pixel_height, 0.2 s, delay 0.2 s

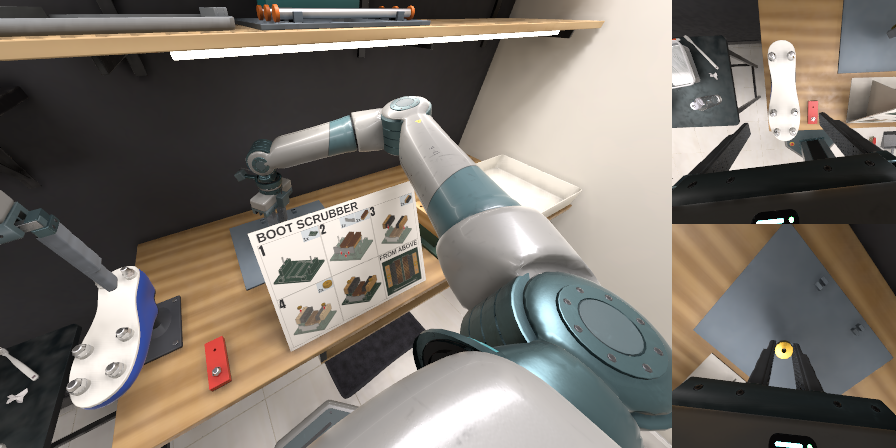R -178 523 512, 0 100 0, 40 0 91, 30. L -399 296 145, 0 100 0, 83 0 57, 128. Base. Camera 585, 0 69 72, 100 0 0

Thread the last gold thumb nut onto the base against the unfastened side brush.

R307211115500471499470 L045305289500500500500 B500500500
